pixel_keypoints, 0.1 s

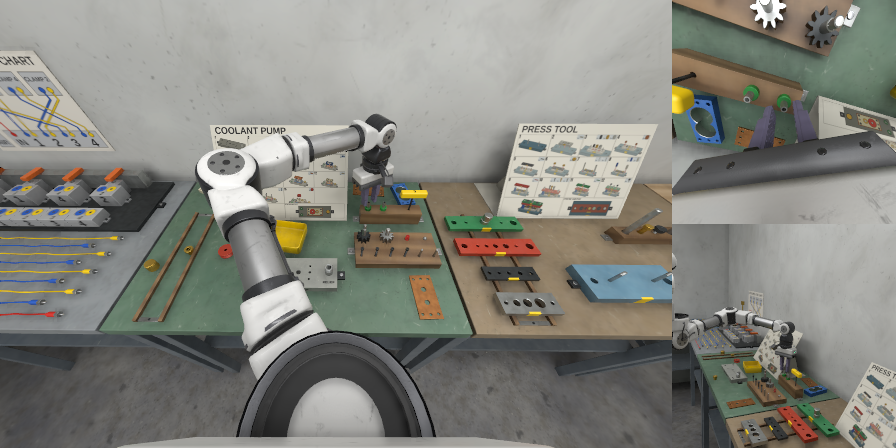R 106 -77 712, 0 66 75, -87 37 -32, 26. Base. Head 0 49. Camera 576, 0 -66 -75

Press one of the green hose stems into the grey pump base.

R536421516 B500500500
